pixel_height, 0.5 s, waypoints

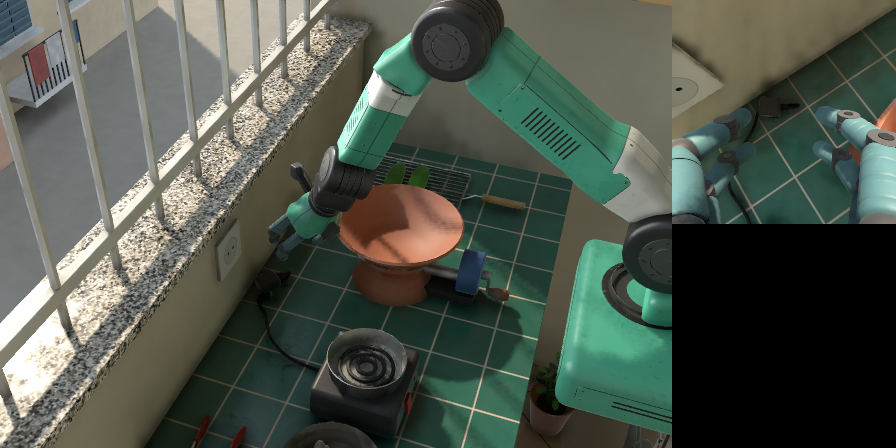R -57 913 1096, -34 86 39, 79 3 62, 57, tips 18 -37 147, 18 36 147, -18 36 147, -18 -36 147. Camera 1073, 1 62 78, 100 -2 0

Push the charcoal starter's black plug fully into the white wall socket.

R277265089504506498501t500499500i500501500m500501500r500499500
